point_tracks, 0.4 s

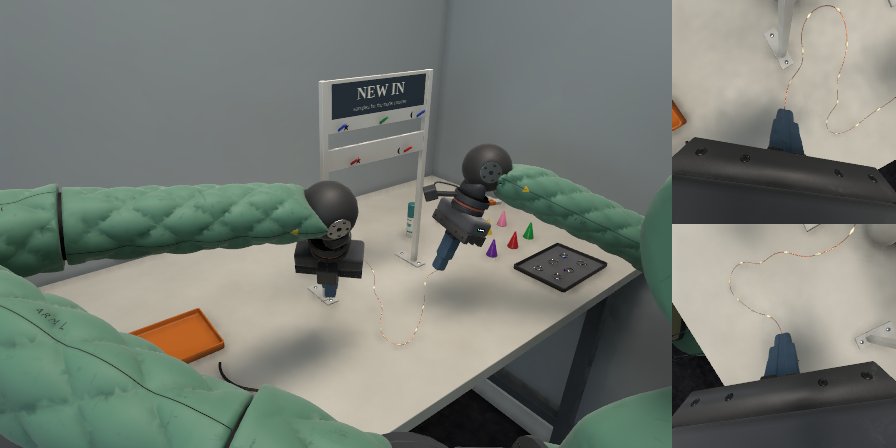R 208 79 913, -33 87 35, -35 -46 81, 0. L -10 119 830, 1 67 74, 99 8 -8, 0. Camera 570, 0 -90 -43
0: (465.1, 209.2, 0.870)
1: (441.8, 265.0, 0.905)
2: (436.5, 259.6, 0.921)
10: (328.6, 246.8, 0.741)
11: (335.1, 288.8, 0.830)
12: (324.2, 287.8, 0.831)

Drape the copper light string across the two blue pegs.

0: (497.6, 166.1, 0.857)
1: (470.5, 222.2, 0.902)
2: (464.8, 216.8, 0.917)
10: (300.0, 216.8, 0.661)
11: (311.7, 268.1, 0.747)
12: (300.4, 265.0, 0.752)
